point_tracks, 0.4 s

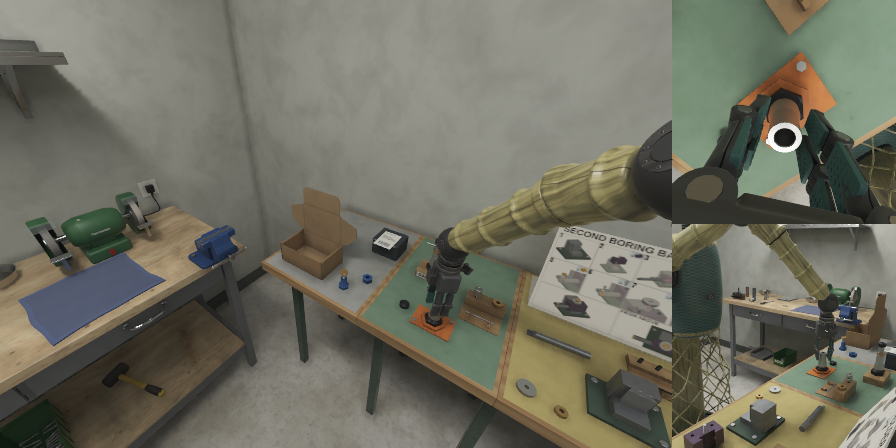R 313 249 822, 0 86 52, -2 52 -86, 40. Camera 723, 0 -85 -52
0: (444.6, 274.1, 0.761)
1: (433.5, 296.2, 0.848)
2: (439.3, 311.2, 0.797)

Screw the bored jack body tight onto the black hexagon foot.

0: (444.5, 274.2, 0.761)
1: (427.9, 298.1, 0.842)
2: (445.4, 309.3, 0.803)
